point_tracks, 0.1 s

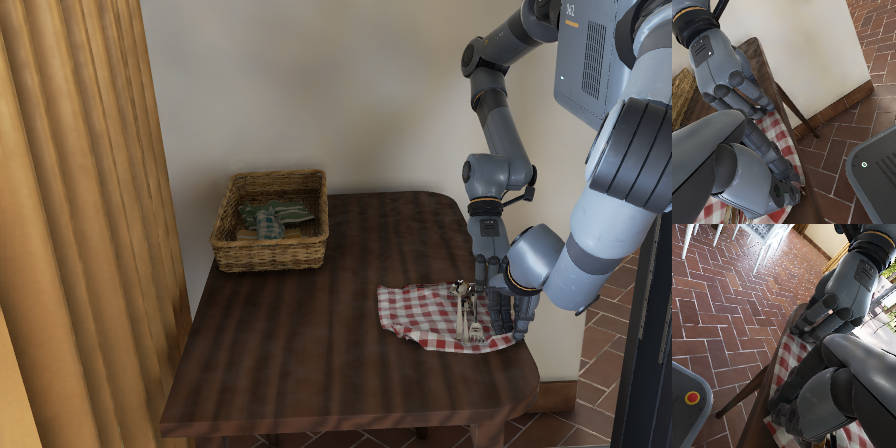R 298 122 1271, 3 92 39, -7 39 -92, 0, tips 15 41 123, 24 47 124, 6 46 124, -13 48 121. L 304 177 1144, 5 91 41, 12 40 -91, 0, tips 16 -36 124, 24 -50 125, 6 -48 125, -13 -48 121. Base. Camera 648, -4 -92 -40
0: (497.9, 229.2, 1.224)
1: (493.3, 285.4, 1.280)
2: (494.9, 290.5, 1.261)
3: (0.015, 0.041, 0.123)
4: (0.024, 0.047, 0.124)
5: (0.006, 0.046, 0.124)
6: (-0.013, 0.048, 0.121)
10: (519.6, 264.5, 1.095)
11: (517.7, 330.9, 1.134)
12: (513.4, 324.5, 1.153)
13: (0.016, -0.036, 0.124)
14: (0.024, -0.050, 0.125)
15: (0.006, -0.048, 0.125)
16: (-0.013, -0.048, 0.121)
base: (0.000, 0.000, 0.000)

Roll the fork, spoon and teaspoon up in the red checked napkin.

0: (497.4, 227.2, 1.222)
1: (492.8, 283.5, 1.278)
2: (494.4, 288.6, 1.260)
3: (0.021, 0.065, 0.112)
4: (0.022, 0.033, 0.118)
5: (0.006, 0.039, 0.120)
10: (519.8, 262.4, 1.093)
11: (517.8, 328.9, 1.133)
12: (513.5, 322.5, 1.151)
13: (0.021, -0.066, 0.112)
14: (0.023, -0.034, 0.118)
15: (0.006, -0.039, 0.120)
